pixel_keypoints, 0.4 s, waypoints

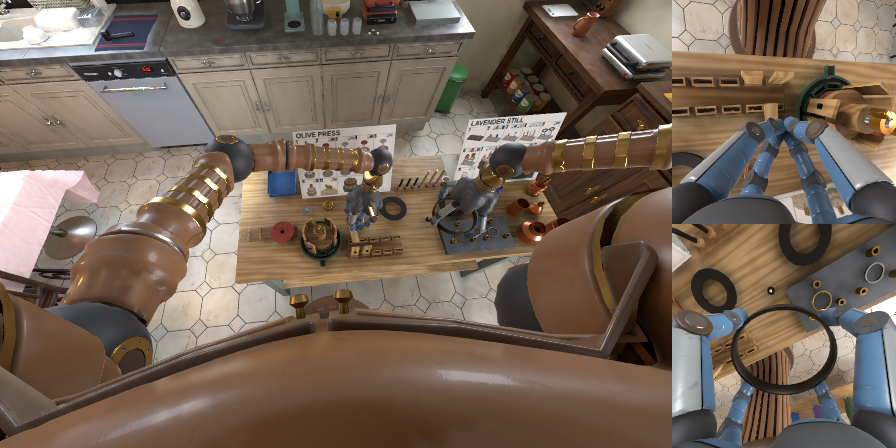R 416 -33 809, 0 42 91, 37 84 -39, 140, tips 0 -79 179, 79 0 179, 0 80 179, -80 0 179. L 74 5 900, -20 69 70, -58 49 -65, 7, tips 0 12 182, 8 -1 180, -1 -14 182, -11 0 180. Base. Camera 1743, 0 -42 -91

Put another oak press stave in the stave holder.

R635457500605459497629510504t500519498i466503495m499464496r536504495 L529466504518501505520499497t500492496i493501496m500512494r508500496 B500500500
